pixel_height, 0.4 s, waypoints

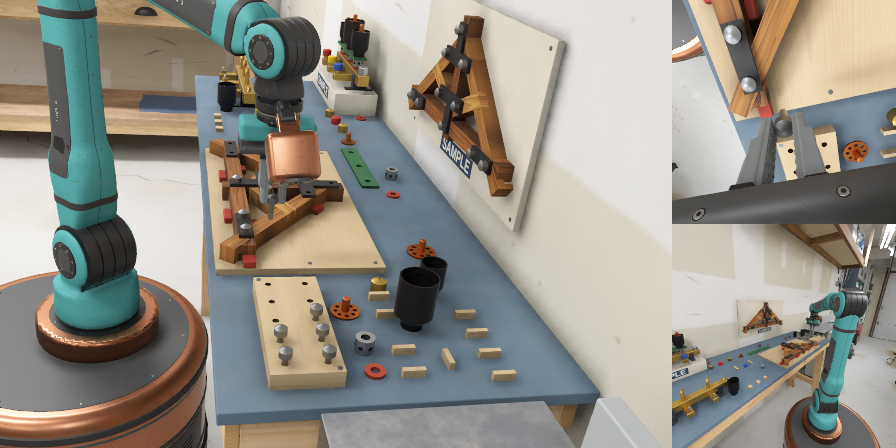R -53 434 973, 0 100 0, 98 0 20, 16. Base. Camera 560, 5 44 90, 99 -10 0

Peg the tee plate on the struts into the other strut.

R266147135501500500484 B500500500
